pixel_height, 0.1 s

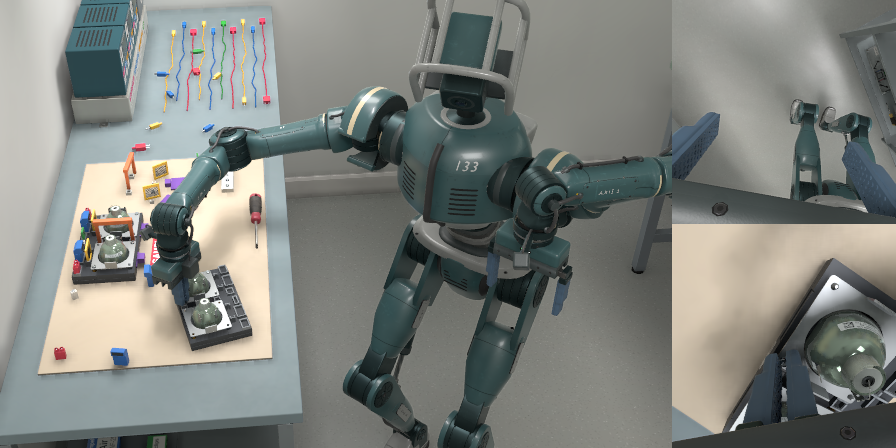R -337 1289 1407, 0 100 0, 44 0 90, 7. L 308 1015 1116, 0 100 0, -80 0 60, 110. Base. Camera 1339, 0 61 79, 100 1 0

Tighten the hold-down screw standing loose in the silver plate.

R181296050500483500493 L523291324 B500500500
